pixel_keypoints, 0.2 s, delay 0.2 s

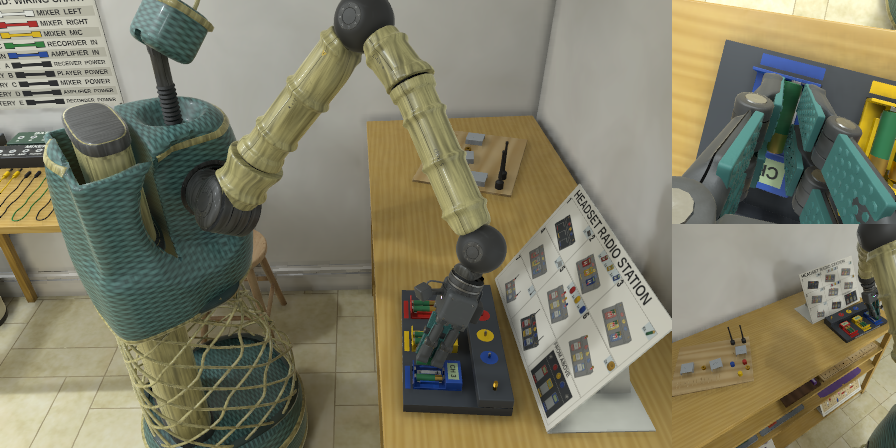R 183 246 1072, -32 88 36, 10 -34 93, 13. Base. Camera 901, -5 -82 -57

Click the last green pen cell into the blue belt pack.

R618614502594698504593686499 B500500500
